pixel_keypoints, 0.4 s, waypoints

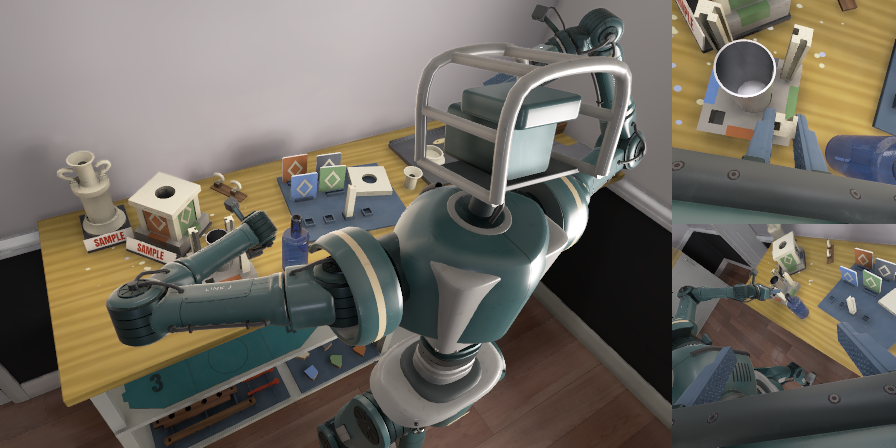R 324 -280 911, -84 42 35, 18 -40 90, 110. L -234 54 1113, -35 21 91, 86 -30 41, 20. Base. Camera 968, 9 -71 -70

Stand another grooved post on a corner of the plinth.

R714247500 L415519503412530501401535504
